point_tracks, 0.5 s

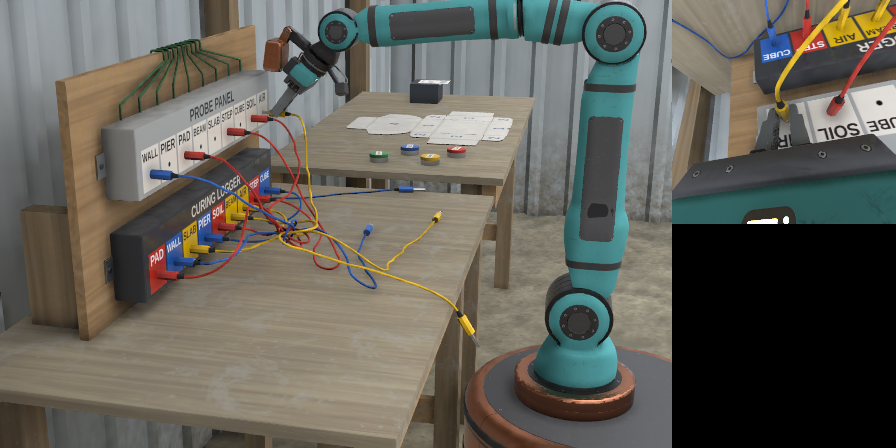R -125 -249 2088, -61 70 37, -23 29 -93, 15. Camera 637, -1 -95 -30
0: (310.4, 66.5, 2.044)
1: (279.9, 107.1, 2.105)
2: (275.3, 110.0, 2.072)

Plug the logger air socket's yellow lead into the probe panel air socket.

0: (307.8, 69.4, 2.048)
1: (273.4, 107.1, 2.104)
2: (269.8, 109.4, 2.079)
